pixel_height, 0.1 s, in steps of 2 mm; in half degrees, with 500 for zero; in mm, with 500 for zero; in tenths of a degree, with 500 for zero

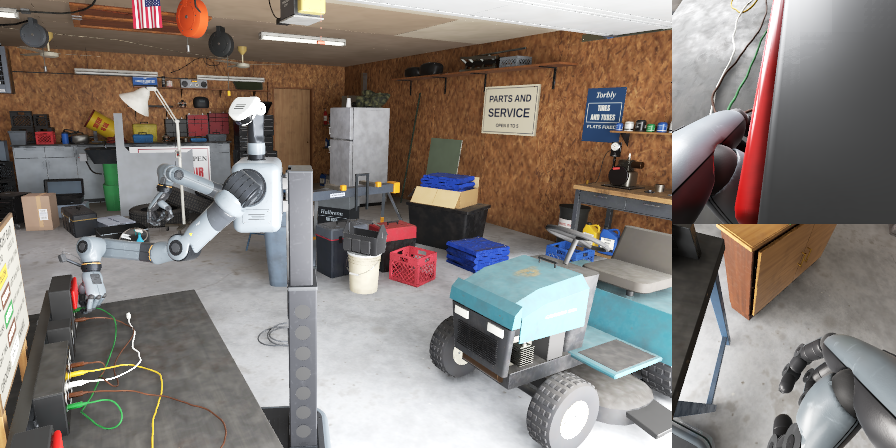R -733 471 1924, 43 89 -17, -90 43 -7, 11, tips 17 27 107, 26 65 109, 6 44 75, -13 40 67. L -865 674 1472, -43 90 -3, -76 -34 55, 0, tips 12 -38 106, 25 -56 109, 6 -45 63, -14 -43 56. Base. Camera 1597, 0 24 97, 100 -1 0

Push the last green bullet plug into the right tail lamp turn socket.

R163222563t499500500m500500500r500500500 L082310462500501500500t506494497i499508494m500501505r500501504
